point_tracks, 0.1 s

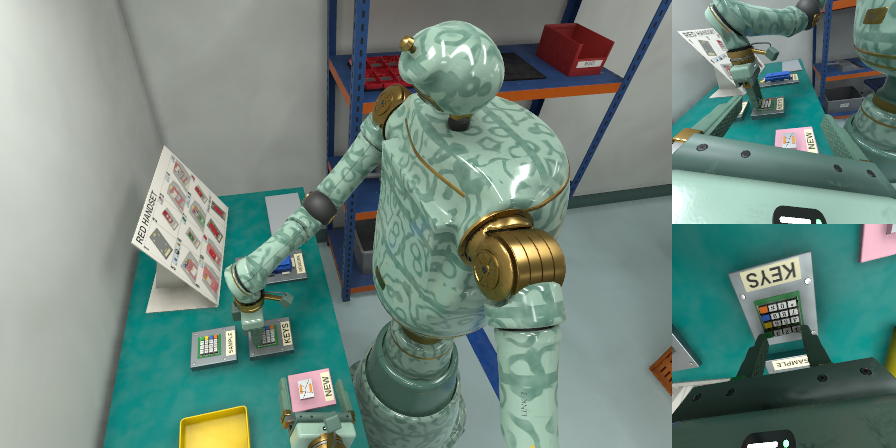R -198 267 1038, -2 73 68, 22 67 -71, 46. L -48 326 837, -24 -53 81, 91 17 38, 110. Base. Camera 1748, 2 -74 -67
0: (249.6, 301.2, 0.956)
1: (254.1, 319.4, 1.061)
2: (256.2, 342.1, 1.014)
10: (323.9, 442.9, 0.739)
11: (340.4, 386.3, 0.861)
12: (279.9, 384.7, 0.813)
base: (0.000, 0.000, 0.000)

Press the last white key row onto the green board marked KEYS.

0: (249.5, 302.9, 0.962)
1: (254.6, 323.0, 1.062)
2: (256.1, 341.8, 1.023)
10: (324.0, 442.8, 0.739)
11: (340.4, 386.2, 0.862)
12: (279.9, 384.7, 0.813)
